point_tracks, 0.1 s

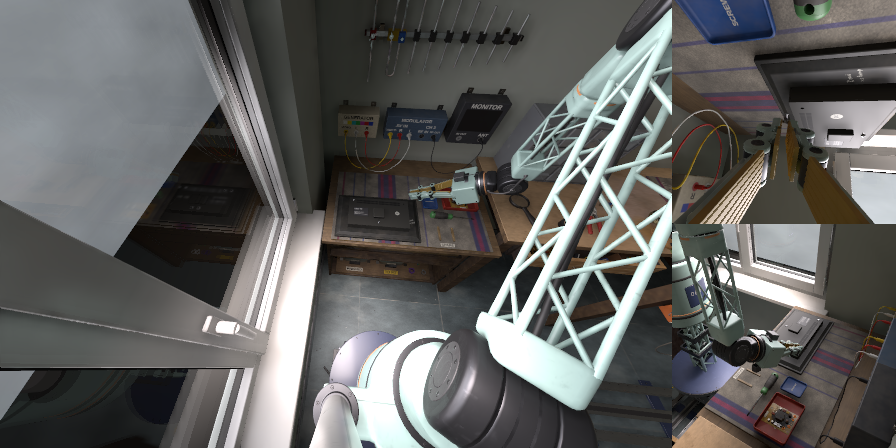R 352 -133 994, -75 7 66, -38 77 -51, 8. Camera 882, 0 -54 -84
0: (443.2, 188.4, 0.914)
1: (414.9, 190.8, 1.001)
2: (413.7, 195.2, 0.987)

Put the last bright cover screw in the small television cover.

0: (437.3, 199.5, 0.920)
1: (409.7, 195.0, 0.998)
2: (408.0, 198.0, 0.989)
